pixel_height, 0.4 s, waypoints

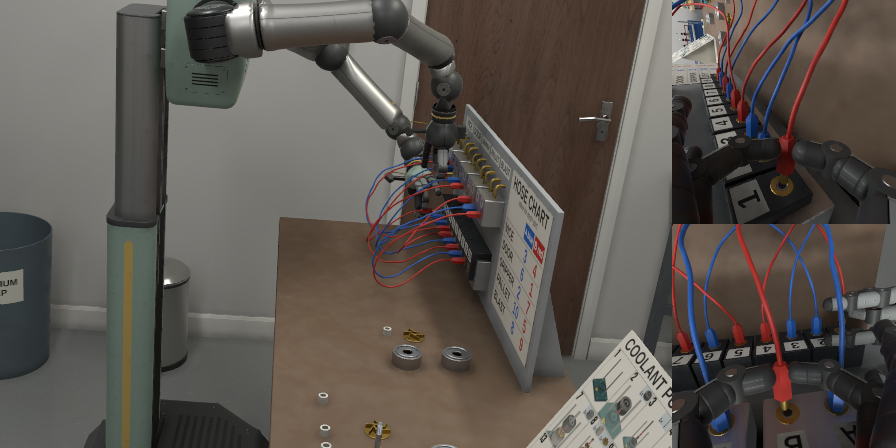R 309 601 2064, 5 99 12, -5 -12 99, 8, tips 0 -15 127, 23 78 145, 0 10 130, -23 77 145. L 302 733 2171, 10 48 -87, -2 88 48, 7, tips 0 15 128, 23 -80 145, 0 -9 130, -23 -78 145. Base. Camera 818, 3 34 94, 100 -9 0

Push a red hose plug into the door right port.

R442176213500500500492t500514492i500501500m500475480r500500500 L428212082500501501493t500485490i500500500m500523482r500500500 B500500500
